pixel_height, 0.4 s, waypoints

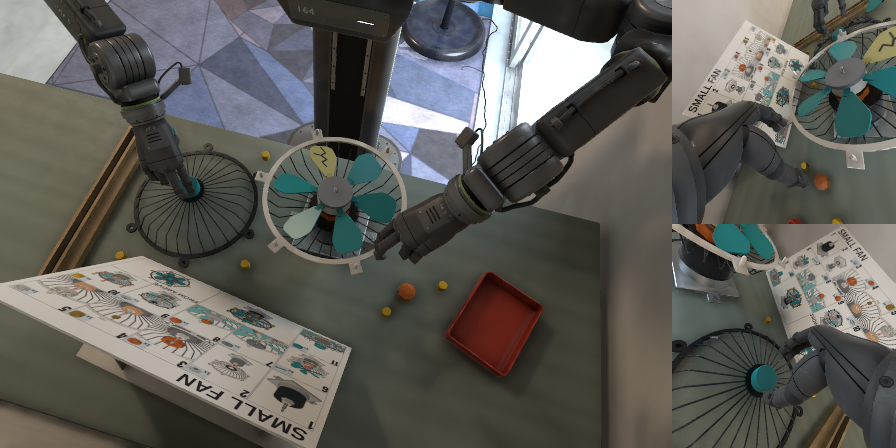R -249 631 387, 0 100 0, 37 0 -93, 55, tips 12 5 104, 20 73 106, 5 73 105, -8 34 56, -18 33 50. L 126 557 235, 0 100 -1, 93 0 36, 70, tips 12 2 105, 20 -81 105, 6 -81 106, -9 -34 56, -18 -33 50. Base. Camera 732, 3 90 42, 100 -4 0

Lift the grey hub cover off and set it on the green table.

R181175101t500500500i500500500m500501500l501500500 L335181178501512500499t500500500i500500500m500500500r500500500l500500500 B500500500
